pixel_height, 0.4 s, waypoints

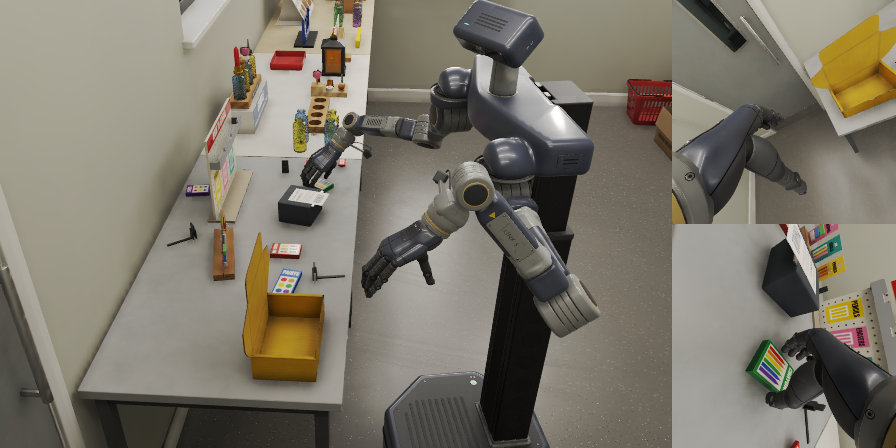R -69 1147 2036, -32 91 27, -64 0 -77, 70, tips 15 4 125, 21 89 126, 4 90 125, -12 90 122, -28 92 108. L 113 772 984, 0 100 0, 100 0 10, 96, tips 15 12 123, 21 -106 124, 4 -106 125, -13 -107 122, -28 -104 102. Base. Camera 1172, 0 55 84, 100 1 0

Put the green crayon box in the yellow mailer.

R317183012t500500500i500500500m500500500r500500500l500500500 L398281400 B500500500
